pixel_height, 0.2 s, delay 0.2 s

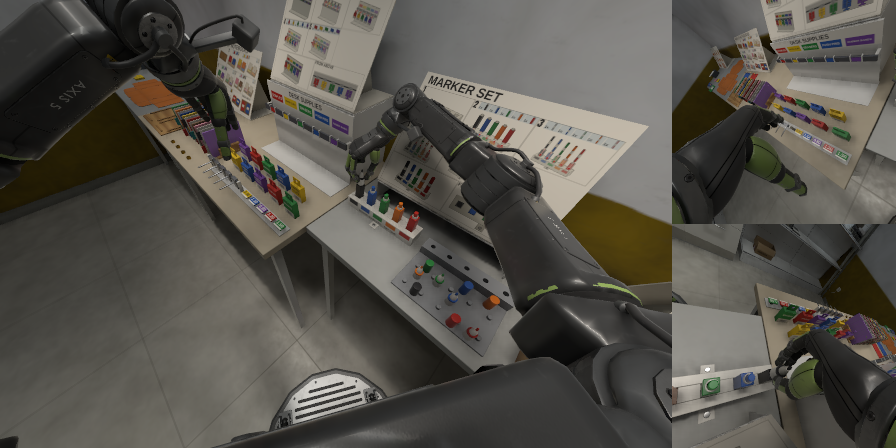R 76 410 542, 0 100 0, -99 0 -13, 13, tips 15 32 124, 24 60 125, 6 60 126, -10 40 62, -21 40 56. L -211 223 419, 0 100 0, 22 0 -98, 96, tips 15 12 123, 21 -106 124, 4 -106 125, -13 -107 122, -28 -104 102. Base. Camera 523, 0 76 66, 100 0 0

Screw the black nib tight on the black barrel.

R361176113500570499487t501516495i499493498m500492497r500500496l500500497 L228137300500500500500 B500500500
